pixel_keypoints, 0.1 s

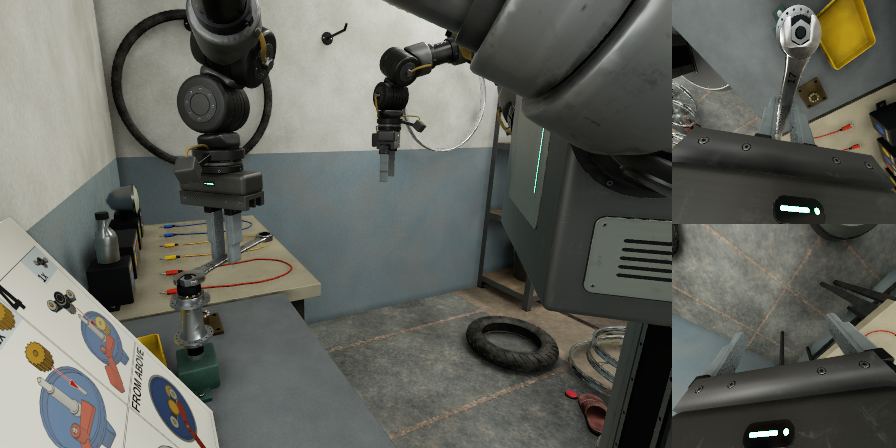R 144 -138 1046, 0 97 26, -29 25 -92, 110. L -163 42 553, -1 96 27, -93 -11 36, 17. Camera 1146, 1 -97 -26

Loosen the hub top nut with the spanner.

R552360499554421499546430499 L382421502382540494393543507
